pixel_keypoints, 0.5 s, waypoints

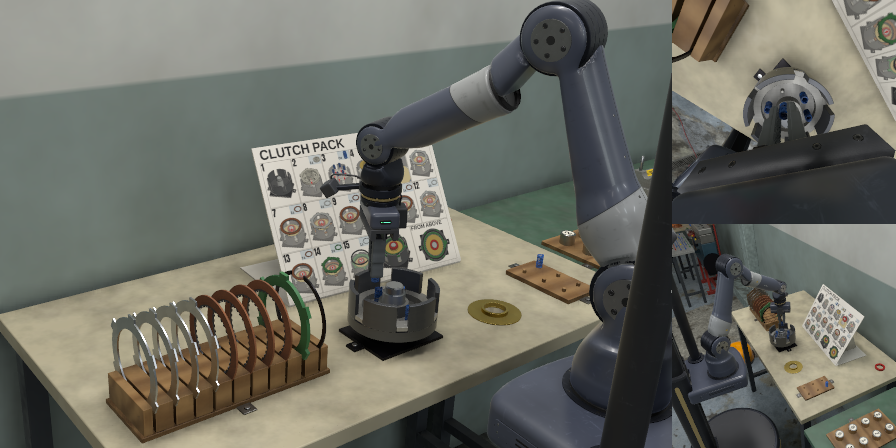R 67 74 1465, -4 92 38, -13 -38 91, 12. Base. Camera 749, 5 -93 -38

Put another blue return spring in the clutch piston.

R538501509535602513533593505 B500500500
